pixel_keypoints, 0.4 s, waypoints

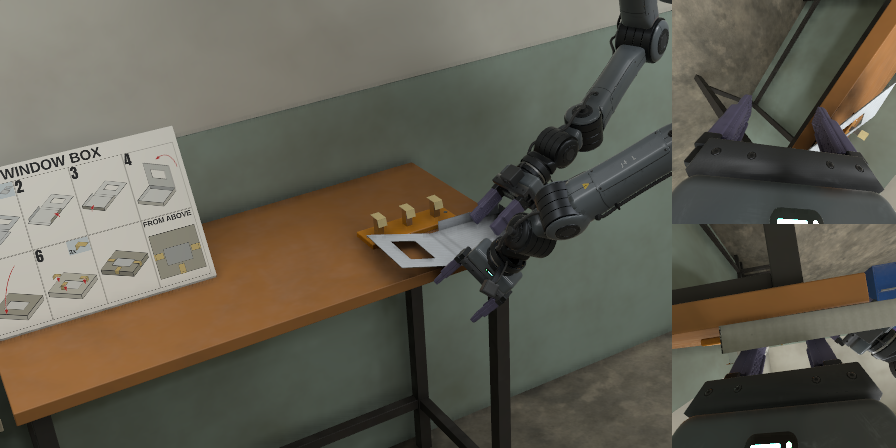R 300 -6 1924, -69 71 -13, 51 35 -79, 54. L 230 132 1792, -49 54 68, -69 -72 8, 86. Base. Camera 1709, -9 -89 -45

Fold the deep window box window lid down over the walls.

R688423501638478501661497501 L662555500 B500500500
